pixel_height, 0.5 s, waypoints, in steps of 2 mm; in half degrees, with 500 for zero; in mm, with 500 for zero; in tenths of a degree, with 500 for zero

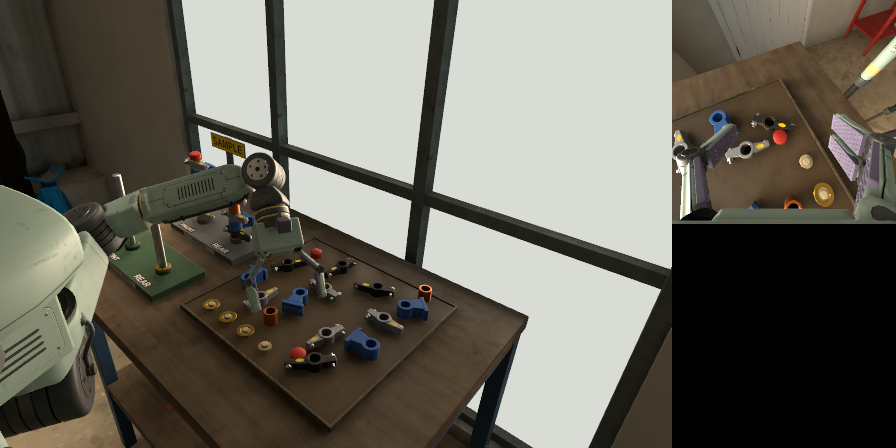R -71 491 622, 24 75 -62, -93 0 -36, 109. Base. Camera 1443, 1 47 88, 100 -2 0

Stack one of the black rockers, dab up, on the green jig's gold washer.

R309338448500525499500 B500500500
